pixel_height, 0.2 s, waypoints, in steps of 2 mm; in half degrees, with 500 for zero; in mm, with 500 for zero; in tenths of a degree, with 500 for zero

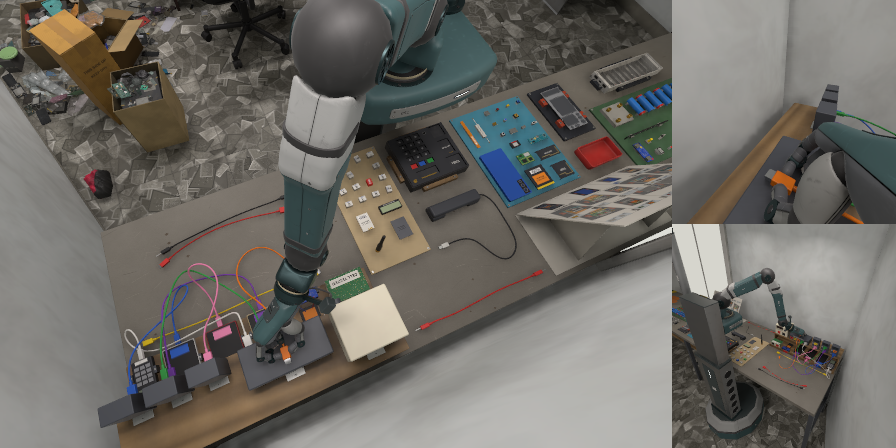R -77 743 15, 26 80 -54, -90 0 -44, 4, tips 18 33 107, 18 59 108, 6 46 62. Base. Camera 1690, 3 93 38, 100 -3 0

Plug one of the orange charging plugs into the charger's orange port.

R285354473500500500496t501510495i502489494m500500500
